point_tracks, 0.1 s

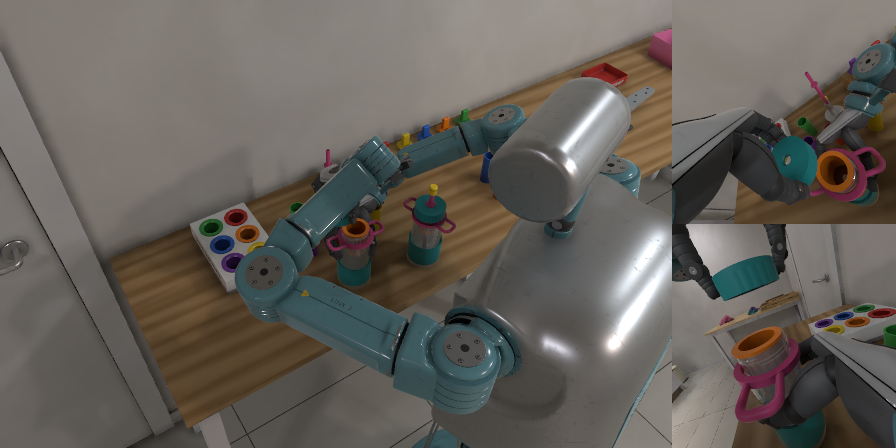R 39 63 1284, 10 96 -27, -99 8 -8, 59, tips 15 7 125, 21 79 125, 4 82 125. L 6 -33 1179, 0 70 72, 67 53 -51, 61, tips 15 -8 124, 21 -84 126, 4 -84 125. Base. Camera 1917, -1 -70 -72
0: (347.1, 200.3, 1.316)
1: (369.9, 249.6, 1.287)
2: (335.1, 252.5, 1.281)
3: (0.015, 0.007, 0.125)
4: (0.021, 0.079, 0.125)
5: (0.004, 0.082, 0.125)
10: (338.2, 161.7, 1.093)
11: (351.6, 217.2, 1.158)
12: (324.8, 196.8, 1.200)
13: (0.015, -0.008, 0.124)
14: (0.021, -0.084, 0.126)
15: (0.004, -0.084, 0.125)
base: (0.000, 0.000, 0.000)

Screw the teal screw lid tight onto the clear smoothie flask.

0: (347.0, 200.3, 1.316)
1: (366.7, 249.8, 1.286)
2: (338.2, 252.2, 1.281)
3: (0.017, 0.037, 0.121)
4: (0.020, 0.060, 0.122)
5: (0.004, 0.071, 0.123)
10: (352.9, 166.8, 1.111)
11: (362.6, 219.4, 1.180)
12: (341.1, 202.6, 1.215)
13: (0.017, -0.037, 0.121)
14: (0.020, -0.066, 0.124)
15: (0.005, -0.072, 0.123)
